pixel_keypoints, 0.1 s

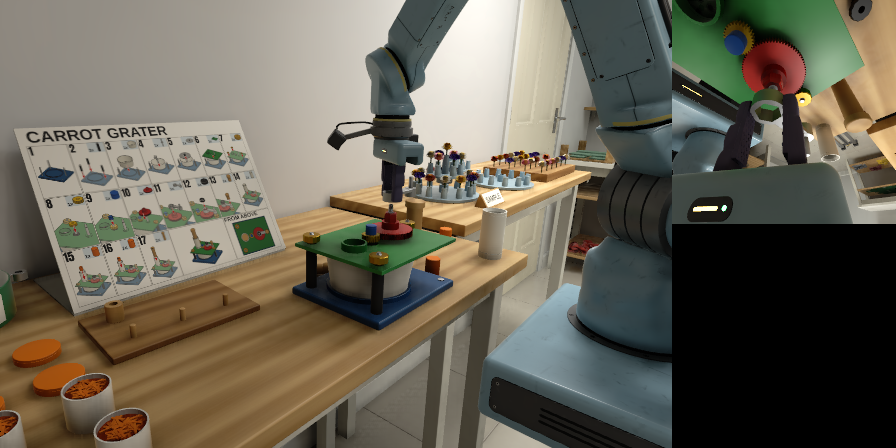R 89 -58 776, -2 96 27, -31 -27 91, 28. Camera 328, 2 -96 -28

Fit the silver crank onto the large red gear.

R554349504556459510546452500
